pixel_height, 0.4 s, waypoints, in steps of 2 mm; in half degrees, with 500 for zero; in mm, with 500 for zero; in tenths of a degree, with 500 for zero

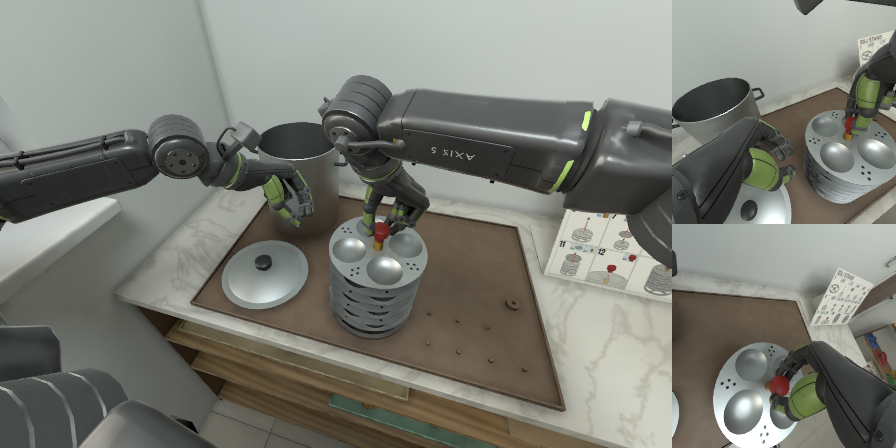R 80 336 352, -15 98 -8, 88 17 45, 25, tips 16 26 124, 24 66 125, 6 66 125, -10 42 57, -22 42 51. L -64 342 391, 45 87 -20, -40 0 -92, 12, tips 15 -33 125, 24 -60 125, 6 -60 125, -10 -40 66, -22 -39 59. Base. Camera 1440, 0 68 73, 100 0 0

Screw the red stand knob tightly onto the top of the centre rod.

R382227552499550499487t500500500i500501500m500499500r500501499l500500500 L300214549500500500501t500500500i500500500r500500499l500500500 B500500500
